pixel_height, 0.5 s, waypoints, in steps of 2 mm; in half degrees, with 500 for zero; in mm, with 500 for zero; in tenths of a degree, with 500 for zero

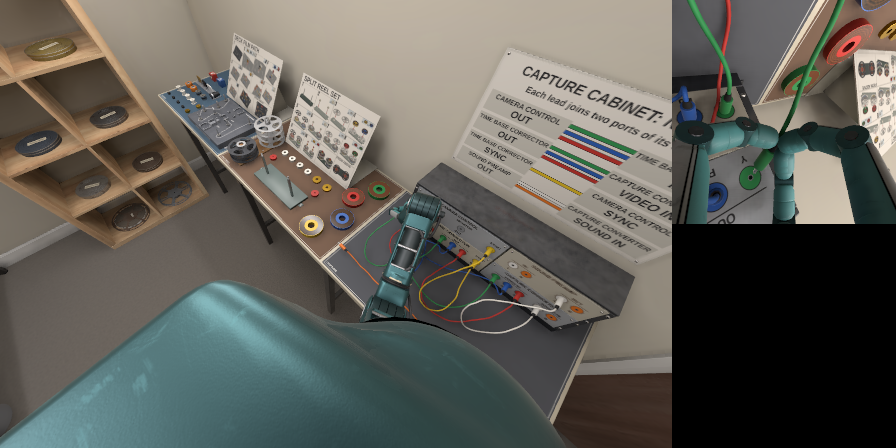R 220 630 473, -6 62 79, -48 -71 52, 3, tips 0 -15 137, 3 2 136, -9 5 135. Base. Camera 1614, 0 84 55, 100 0 0

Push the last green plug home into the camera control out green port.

R405205493500500500497t500506497i493496494m505497496 B500500500
